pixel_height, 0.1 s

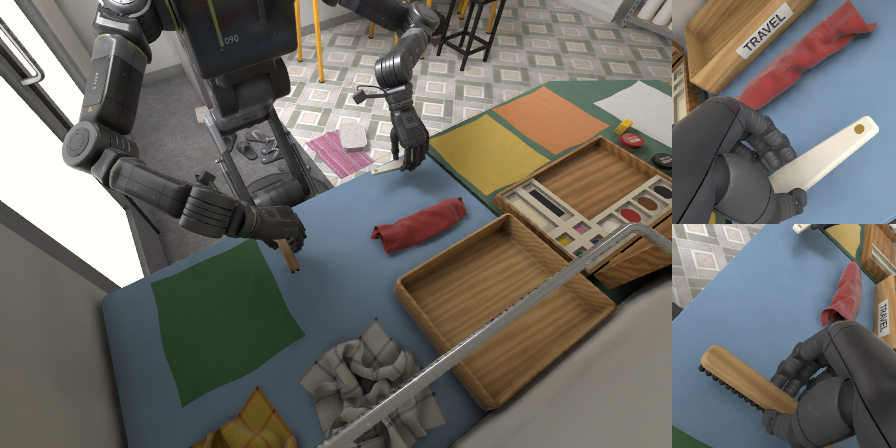R -130 597 375, 0 100 0, 86 0 52, 17, tips 15 29 124, 21 61 125, 4 61 125, -12 60 122, -27 58 109. L 158 607 621, 0 100 0, -45 0 89, 25, tips 15 -26 124, 21 -65 125, 4 -66 125, -12 -63 121, -28 -62 109. Base. Camera 663, -2 82 57, 100 2 0

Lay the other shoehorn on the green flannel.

R275243069500516500485t500515496i500492497m500497499r500498499l500501500 L400161057500500500485t501484496i500508497m500506498r500500500l500500500
